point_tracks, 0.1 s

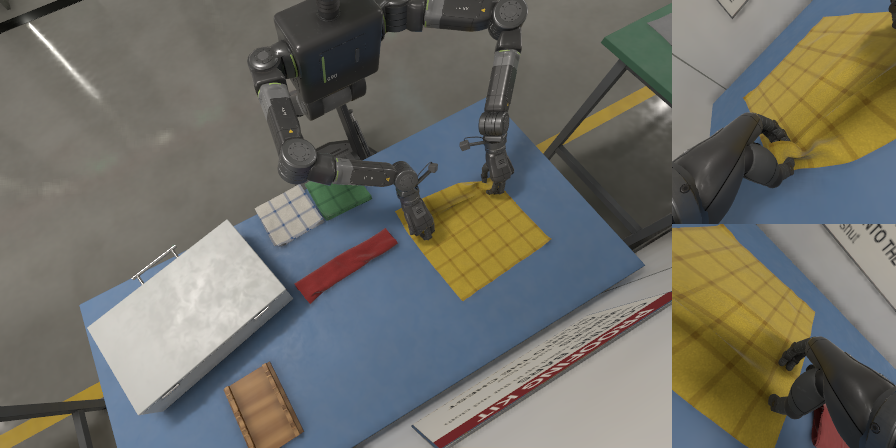R 267 6 1228, 4 35 94, 55 77 -31, 46, tips 15 17 124, 23 78 125, 6 78 125, -10 40 66, -21 39 60. L 505 -134 1269, 5 36 93, -39 -85 35, 21, tips 16 -36 121, 23 -72 125, 6 -72 124, -10 -40 59, -21 -40 54. Base. Camera 2019, -6 -38 -92
0: (424.3, 210.6, 1.116)
1: (411.2, 216.9, 1.239)
2: (423.9, 232.7, 1.218)
3: (0.015, 0.017, 0.124)
4: (0.023, 0.078, 0.125)
5: (0.006, 0.078, 0.125)
6: (-0.010, 0.040, 0.066)
7: (-0.021, 0.039, 0.060)
10: (498.5, 165.1, 1.157)
11: (482.7, 178.0, 1.277)
12: (489.2, 188.1, 1.262)
13: (0.016, -0.036, 0.121)
14: (0.023, -0.072, 0.125)
15: (0.006, -0.072, 0.124)
16: (-0.010, -0.040, 0.059)
17: (-0.021, -0.040, 0.054)
base: (0.000, 0.000, 0.000)

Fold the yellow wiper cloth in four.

0: (419.6, 204.2, 1.127)
1: (407.8, 211.8, 1.248)
2: (418.5, 225.4, 1.231)
3: (0.016, 0.025, 0.123)
4: (0.023, 0.073, 0.125)
5: (0.006, 0.074, 0.124)
6: (-0.010, 0.040, 0.064)
7: (-0.021, 0.039, 0.058)
10: (493.2, 159.7, 1.169)
11: (478.2, 173.1, 1.288)
12: (483.9, 182.1, 1.275)
13: (0.016, -0.034, 0.122)
14: (0.023, -0.066, 0.124)
15: (0.006, -0.066, 0.124)
16: (-0.010, -0.041, 0.058)
17: (-0.021, -0.040, 0.052)
